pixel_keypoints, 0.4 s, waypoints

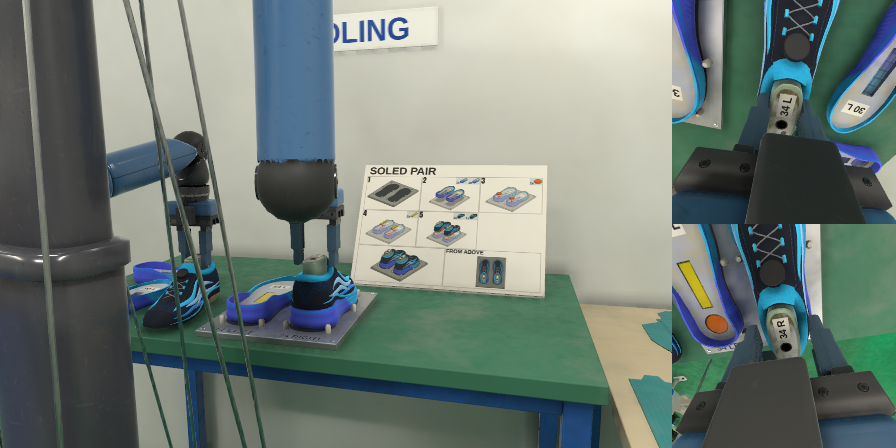R -36 60 1008, 2 99 17, 96 3 -29, 54. L -287 73 1162, 2 99 17, -98 -2 22, 32. Base. Camera 1205, -2 -99 -17

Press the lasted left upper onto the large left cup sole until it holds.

R500419460482522462523524461 L340443447334535439354533455 B500500500
